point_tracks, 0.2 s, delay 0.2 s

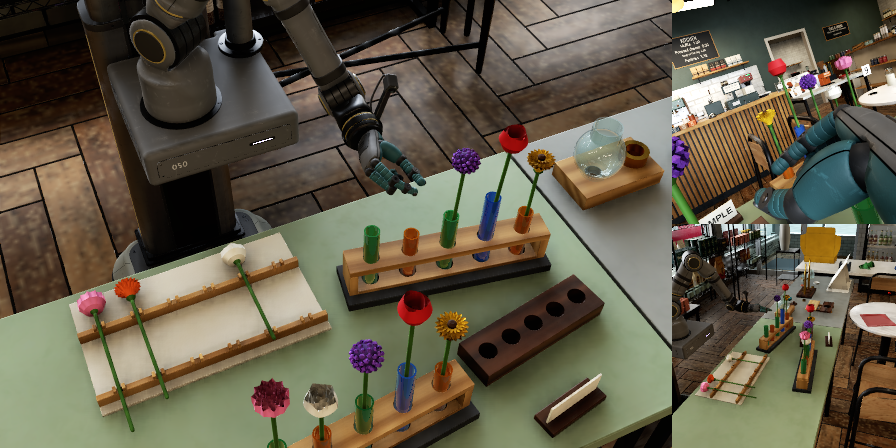R 118 -59 1236, 81 58 -11, -45 49 -74, 8, tips 13 25 104, 13 54 106, 6 37 62. Base. Camera 1102, 0 -66 -75
0: (348.6, 138.4, 1.250)
1: (417.1, 179.6, 1.247)
2: (409.9, 188.2, 1.226)
3: (0.013, 0.025, 0.104)
4: (0.013, 0.054, 0.106)
5: (0.006, 0.037, 0.062)
base: (0.000, 0.000, 0.000)

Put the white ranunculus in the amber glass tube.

0: (318.2, 139.8, 1.204)
1: (387.5, 184.1, 1.216)
2: (384.1, 189.5, 1.190)
3: (0.013, 0.024, 0.104)
4: (0.013, 0.055, 0.106)
5: (0.006, 0.037, 0.061)
